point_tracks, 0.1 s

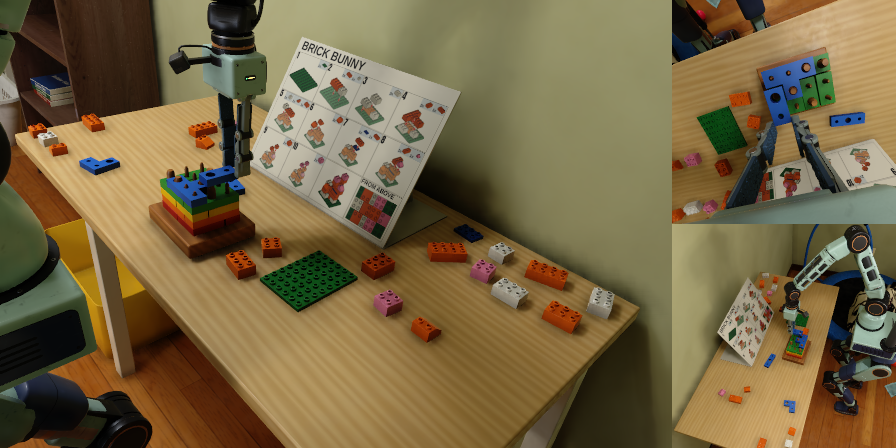R -168 -108 892, -8 85 52, -63 -45 63, 28. Base. Camera 539, 7 -84 -53
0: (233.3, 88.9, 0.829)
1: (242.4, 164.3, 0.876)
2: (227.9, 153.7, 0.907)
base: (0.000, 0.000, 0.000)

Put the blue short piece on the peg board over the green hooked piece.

0: (233.1, 92.8, 0.831)
1: (240.8, 166.8, 0.881)
2: (228.8, 157.9, 0.907)
